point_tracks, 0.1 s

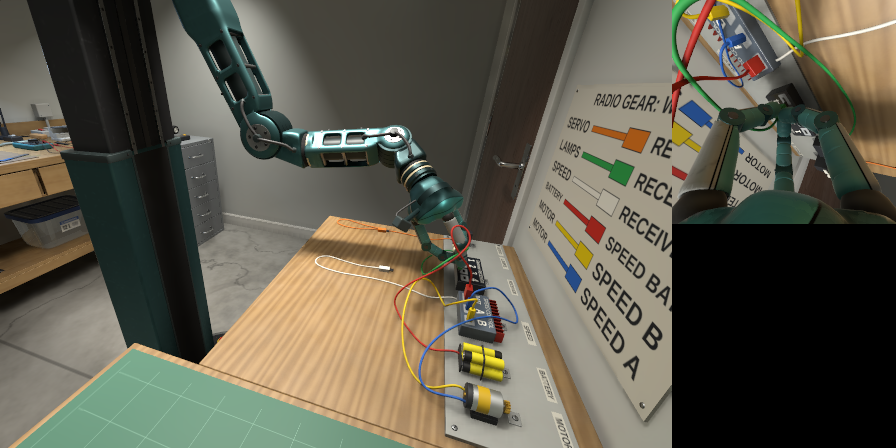R 224 63 566, 44 88 19, -12 -15 98, 2, tips 0 -13 152, 1 1 147, -11 7 152. Base. Camera 353, 5 -91 -42
0: (430.6, 199.4, 0.544)
1: (458.1, 258.2, 0.556)
2: (452.1, 255.1, 0.577)
3: (0.000, -0.013, 0.152)
4: (0.001, 0.001, 0.147)
5: (-0.011, 0.007, 0.152)
base: (0.000, 0.000, 0.000)

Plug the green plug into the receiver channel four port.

0: (437.1, 204.3, 0.543)
1: (464.5, 262.9, 0.556)
2: (458.9, 260.0, 0.575)
3: (0.000, -0.001, 0.146)
4: (-0.004, -0.003, 0.143)
5: (0.006, -0.003, 0.142)
